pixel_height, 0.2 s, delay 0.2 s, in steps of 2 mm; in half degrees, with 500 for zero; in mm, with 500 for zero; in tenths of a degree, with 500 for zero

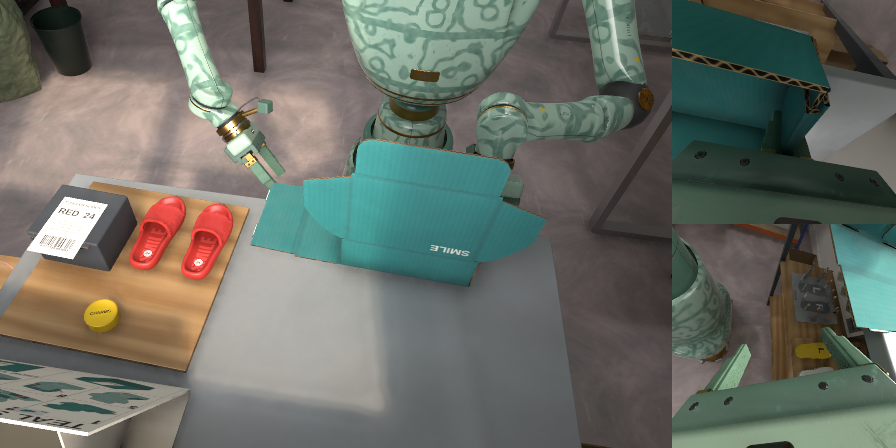R -94 807 796, 62 70 -36, -2 -44 -90, 100. L 270 724 579, -8 90 -42, 98 0 -18, 9. Base. Camera 1557, 3 77 64, 100 -4 0

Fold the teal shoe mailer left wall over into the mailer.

R276181375500501500500 L472239415499499500492 B500500500
